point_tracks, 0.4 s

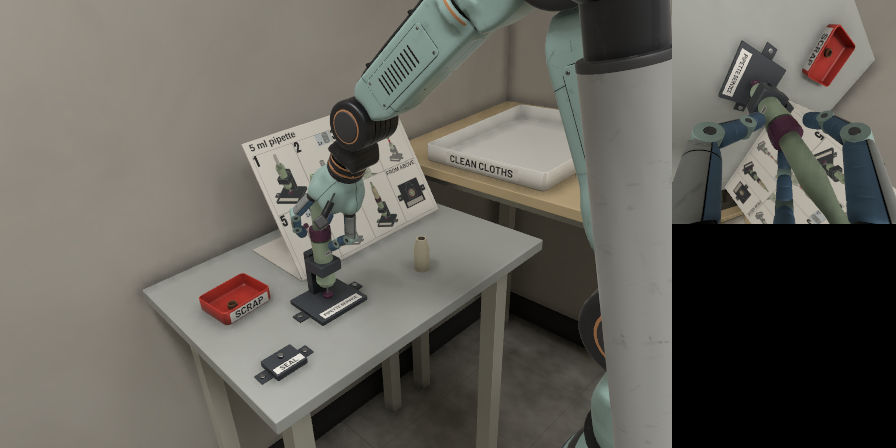R -25 12 935, -26 63 73, -64 -68 36, 49, tips 0 -33 147, 28 17 147, -28 17 147. Base. Camera 1351, -10 -88 -46
0: (338.7, 182.8, 0.848)
1: (333.3, 243.3, 0.923)
2: (308.4, 216.5, 0.948)
3: (0.000, -0.033, 0.147)
4: (0.028, 0.017, 0.147)
5: (-0.028, 0.017, 0.147)
base: (0.000, 0.000, 0.000)

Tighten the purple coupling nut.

0: (347.4, 177.1, 0.868)
1: (337.6, 240.1, 0.934)
2: (304.0, 220.0, 0.939)
4: (0.029, 0.017, 0.147)
